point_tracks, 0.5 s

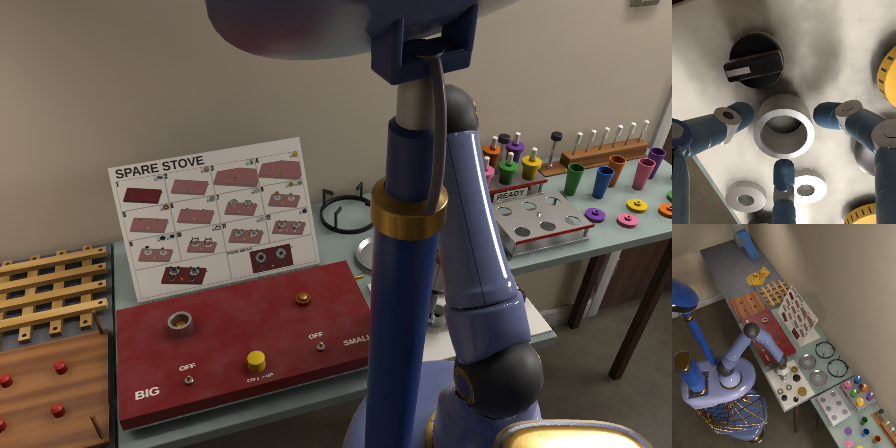R 211 178 1223, 0 78 62, 47 -55 69, 52, tips 0 -34 147, 29 17 147, -30 17 146. Base. Camera 948, -1 -78 -63
0: (442.0, 266.0, 1.148)
1: (429.5, 319.6, 1.198)
2: (441.6, 297.2, 1.248)
3: (0.000, -0.034, 0.147)
4: (0.029, 0.017, 0.147)
5: (-0.030, 0.017, 0.146)
base: (0.000, 0.000, 0.000)

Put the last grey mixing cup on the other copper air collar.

0: (441.6, 268.3, 1.152)
1: (431.4, 317.6, 1.211)
2: (439.2, 303.1, 1.243)
3: (0.000, -0.019, 0.143)
4: (0.014, 0.008, 0.142)
5: (-0.016, 0.010, 0.143)
